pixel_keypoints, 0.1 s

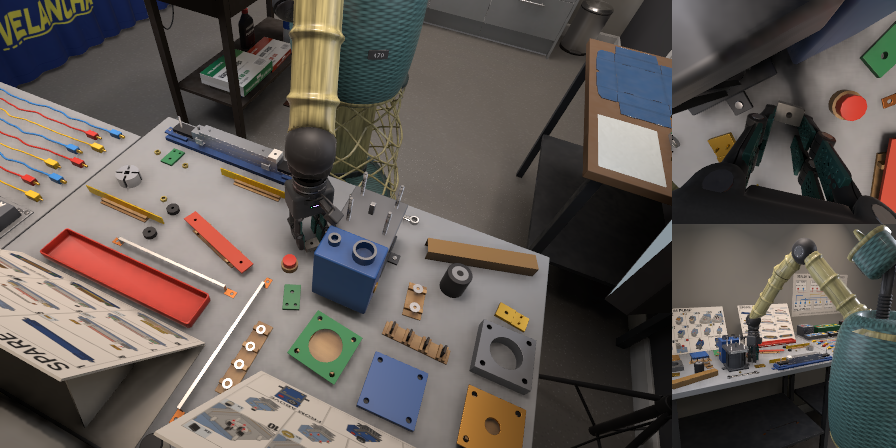R -59 19 807, -8 62 78, -91 28 -31, 31. Base. Camera 668, 8 -62 -78

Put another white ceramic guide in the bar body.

R471449496474505490466509502 B500500500
